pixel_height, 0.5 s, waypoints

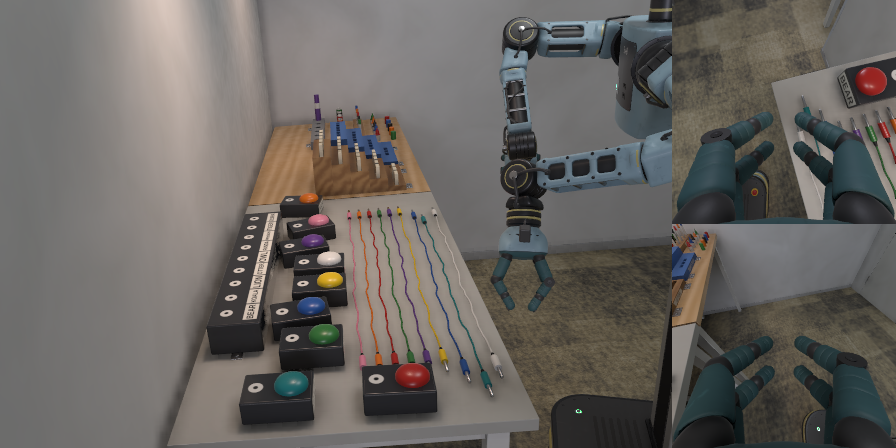R 482 556 1672, 23 53 82, 96 0 -27, 21, tips 19 -19 131, 19 19 131, -19 19 131, -19 -19 131. L 282 561 939, -14 85 -50, -97 0 26, 21, tips 19 19 131, 19 -19 131, -19 -19 131, -19 19 131. Base. Camera 705, -3 38 92, 100 8 0

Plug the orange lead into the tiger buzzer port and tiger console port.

R519167149t500500499i500500501m500500501r500500501 L521302144500500500501t500500500i500500500m500500500r500501500 B545488518
